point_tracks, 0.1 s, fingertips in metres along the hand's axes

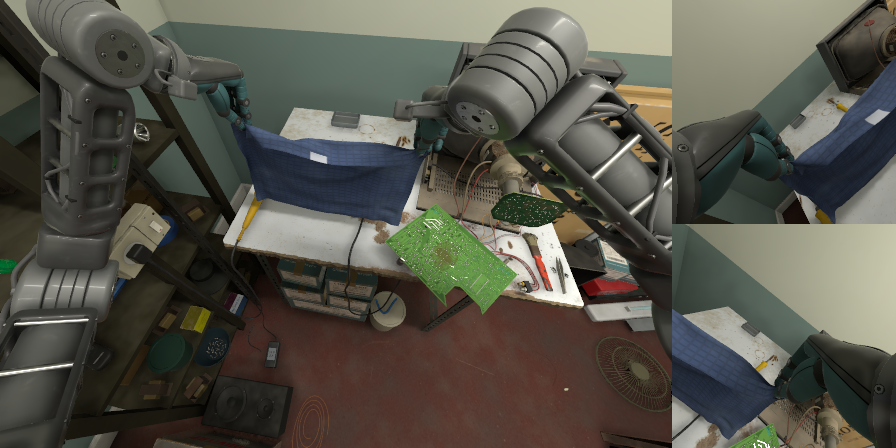R 152 -140 426, 4 40 91, 11 -91 40, 0, tips 16 40 125, 21 53 126, 3 46 125, -13 47 122. L -179 -197 456, 4 39 92, -41 84 -34, 0, tips 15 -40 125, 22 -51 126, 4 -48 126, -13 -47 122. Base. Head 8 55. Camera 1320, 0 -57 -82
0: (446.8, 80.3, 0.316)
1: (421.1, 148.6, 0.422)
2: (420.7, 139.8, 0.430)
3 thumb: (0.016, 0.040, 0.125)
4 index: (0.021, 0.053, 0.126)
5 middle: (0.003, 0.046, 0.125)
6 ring: (-0.013, 0.047, 0.122)
10: (207.5, 54.0, 0.346)
11: (237.8, 123.1, 0.453)
12: (243.6, 115.7, 0.460)
13 thumb: (0.015, -0.040, 0.125)
14 index: (0.022, -0.051, 0.126)
15 middle: (0.004, -0.048, 0.126)
16 ring: (-0.013, -0.047, 0.122)
base: (0.000, 0.000, 0.000)
head: (0.140, 0.960)

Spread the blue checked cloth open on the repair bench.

0: (446.6, 80.7, 0.317)
1: (421.0, 148.9, 0.423)
2: (420.6, 140.0, 0.431)
3 thumb: (0.022, 0.085, 0.097)
4 index: (0.018, 0.024, 0.111)
5 middle: (0.006, 0.034, 0.117)
10: (207.8, 54.8, 0.347)
11: (238.0, 123.5, 0.454)
12: (243.8, 116.2, 0.461)
13 thumb: (0.022, -0.084, 0.097)
14 index: (0.017, -0.021, 0.109)
15 middle: (0.005, -0.034, 0.117)
head: (0.141, 0.960)
